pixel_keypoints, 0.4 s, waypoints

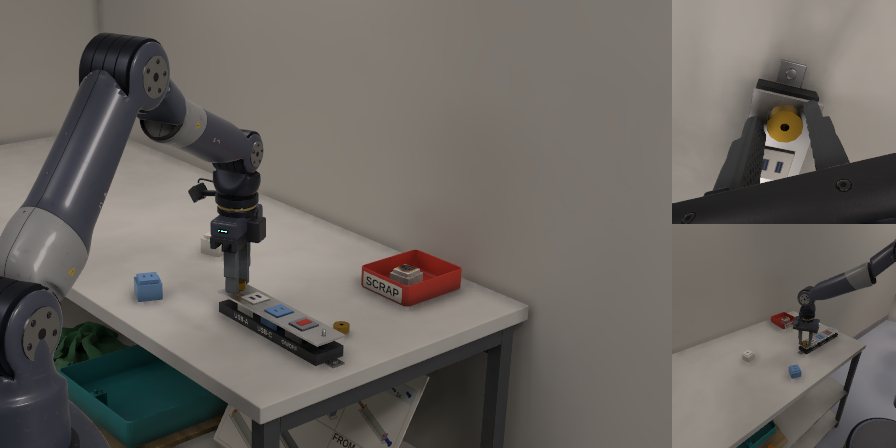R -163 94 1849, -3 94 34, 32 -32 89, 34. Base. Camera 772, 3 -94 -34

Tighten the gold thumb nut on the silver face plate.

R402481500410591502395574498 B500500500
